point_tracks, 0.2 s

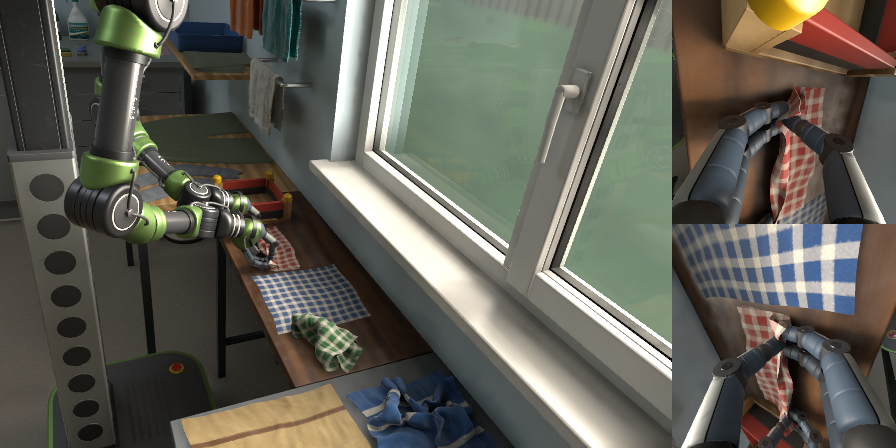R -186 98 1440, 37 65 66, -82 56 -9, 0, tips 0 -7 144, 12 4 146, -12 5 146. L -253 15 1571, 28 54 79, 82 -56 9, 0, tips 0 6 145, 12 -4 146, -12 -4 147. Base. Camera 822, 10 -87 -48
0: (245.5, 230.9, 1.361)
1: (269.8, 256.9, 1.441)
2: (263.7, 261.0, 1.440)
3: (0.000, -0.007, 0.144)
4: (0.012, 0.004, 0.146)
5: (-0.012, 0.005, 0.146)
10: (232.6, 205.4, 1.476)
11: (253.1, 226.3, 1.572)
12: (247.5, 230.1, 1.571)
13: (0.000, 0.006, 0.145)
14: (0.012, -0.004, 0.146)
15: (-0.012, -0.004, 0.147)
base: (0.000, 0.000, 0.000)

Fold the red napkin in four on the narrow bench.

0: (245.6, 230.9, 1.361)
1: (269.9, 256.9, 1.441)
2: (263.8, 261.0, 1.439)
3: (0.000, -0.004, 0.141)
4: (0.012, 0.004, 0.144)
5: (-0.012, 0.004, 0.144)
10: (232.6, 205.4, 1.477)
11: (253.0, 226.3, 1.573)
12: (247.3, 230.1, 1.571)
13: (0.000, 0.003, 0.142)
14: (0.012, -0.005, 0.144)
15: (-0.012, -0.004, 0.144)
